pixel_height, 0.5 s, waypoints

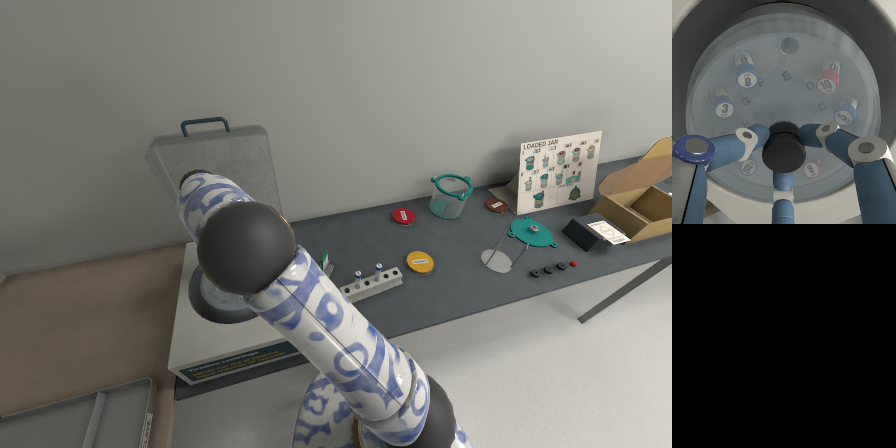R -267 580 427, 1 100 0, 69 -1 -72, 29, tips 0 -22 146, 19 11 147, -21 11 147. Base. Camera 770, 0 71 70, 100 0 0

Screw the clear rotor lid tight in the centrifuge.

R235262191500499500514t500493500i507503500m494504499 B500500500
